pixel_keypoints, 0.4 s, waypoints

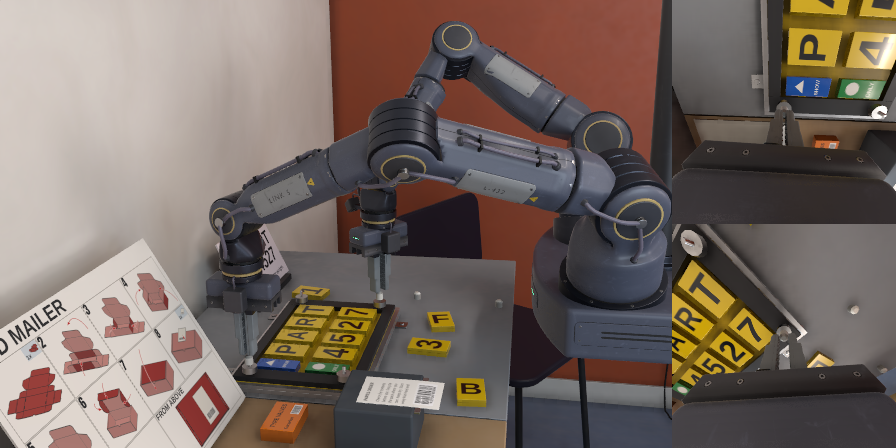R 85 118 1516, 3 96 28, 78 -20 59, 12. L -144 200 1265, 4 96 28, 96 4 -28, 3. Base. Camera 1413, -4 -96 -28

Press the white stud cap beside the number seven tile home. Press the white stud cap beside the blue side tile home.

R540502500538591502546587498 L406579501417682501407682500 B500500500
